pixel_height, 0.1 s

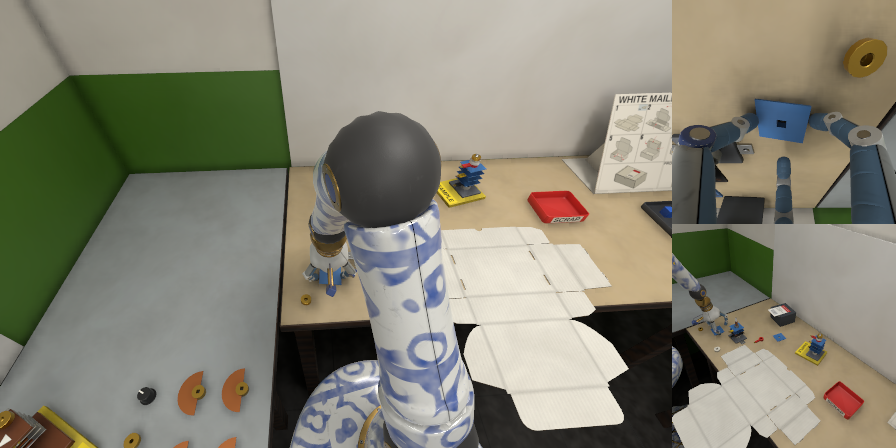R -18 668 469, -2 96 28, -90 -14 42, 65, tips 0 -41 146, 35 20 147, -35 20 146. Base. Head -15 47. Camera 690, 0 73 68, 100 0 0

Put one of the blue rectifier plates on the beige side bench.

R328266023500500500502t500500500i501501500m499501500
